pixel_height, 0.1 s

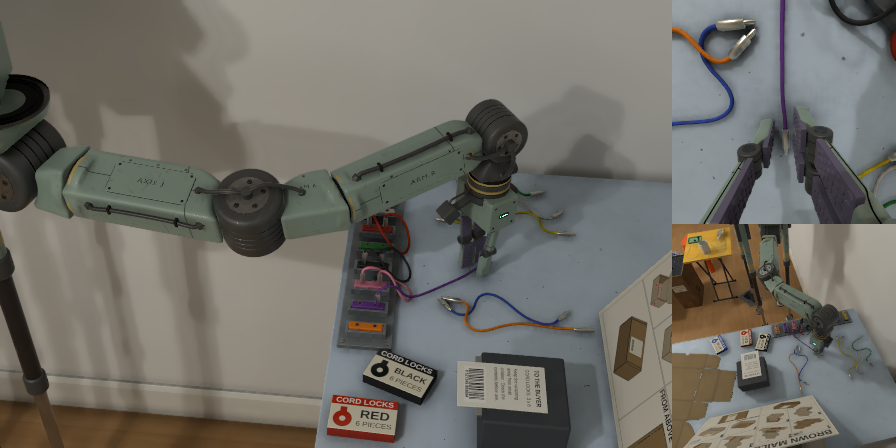R 226 991 1101, 0 100 0, -51 0 86, 18. Base. Camera 1015, 0 64 77, 100 0 0

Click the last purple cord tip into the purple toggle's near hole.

R476263016500500499500 B500500500
